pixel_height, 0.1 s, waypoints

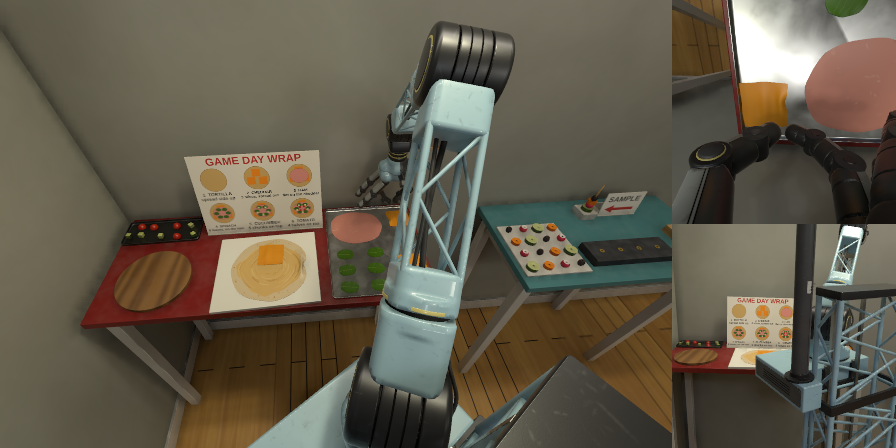R 201 730 856, 3 100 1, -100 3 -6, 4, tips 0 -15 175, 30 117 164, 0 11 177, -30 117 163. Base. Camera 839, 0 71 71, 100 0 0

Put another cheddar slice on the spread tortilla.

R390196114499499500496t500503501i500508493m500497501r500508494 B500500500
